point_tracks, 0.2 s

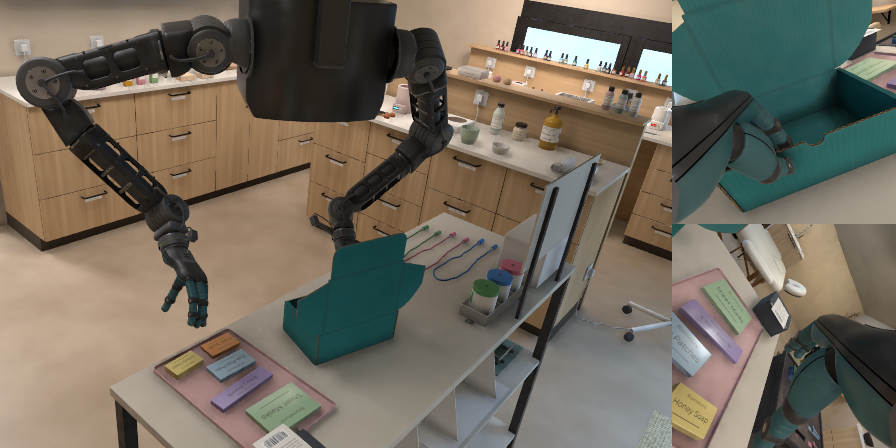R -323 190 1221, -22 98 -2, 79 17 -59, 96, tips 15 -12 123, 21 106 124, 4 106 125, -13 107 122. L 4 179 1524, -29 95 11, -56 -26 79, 0, tips 15 -40 124, 23 -53 125, 3 -52 125, -13 -52 122. Base. Camera 1770, 11 -89 -45
0: (194.8, 257.3, 1.223)
1: (165.2, 305.9, 1.255)
2: (200.0, 320.1, 1.187)
3: (0.015, -0.012, 0.123)
4: (0.021, 0.106, 0.124)
5: (0.004, 0.106, 0.125)
6: (-0.013, 0.107, 0.122)
10: (349.9, 247.7, 1.511)
11: (334.5, 289.5, 1.532)
12: (338.8, 292.1, 1.516)
13: (0.015, -0.040, 0.124)
14: (0.023, -0.053, 0.125)
15: (0.003, -0.052, 0.125)
16: (-0.013, -0.052, 0.122)
base: (0.000, 0.000, 0.000)

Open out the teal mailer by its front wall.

0: (194.8, 257.3, 1.223)
1: (165.3, 305.9, 1.255)
2: (200.0, 320.1, 1.186)
10: (342.6, 246.6, 1.512)
11: (329.3, 289.4, 1.529)
12: (334.5, 291.7, 1.516)
13: (0.015, -0.066, 0.113)
14: (0.020, -0.040, 0.119)
15: (0.005, -0.045, 0.121)
16: (-0.012, -0.049, 0.121)
